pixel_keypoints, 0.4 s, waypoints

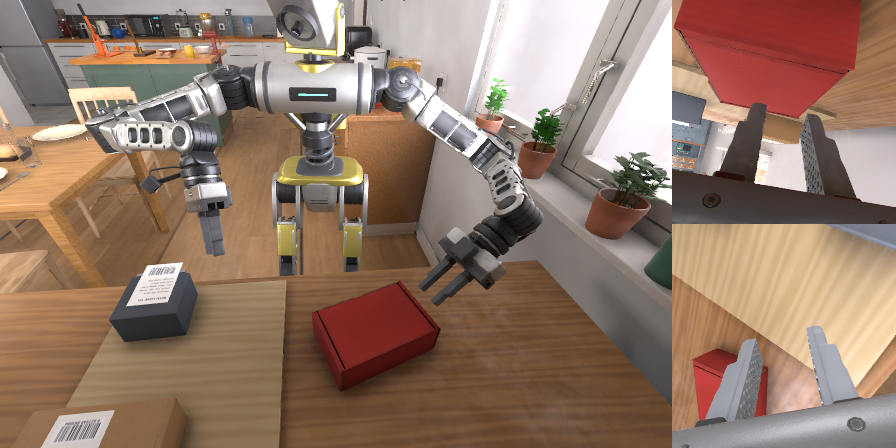R -233 47 579, 13 99 11, -61 -1 79, 35. L 181 128 573, -71 70 13, 40 54 -73, 28. Base. Camera 564, 1 -81 -59

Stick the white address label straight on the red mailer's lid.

R338424581346511561346510567 L642535501603613501587586501
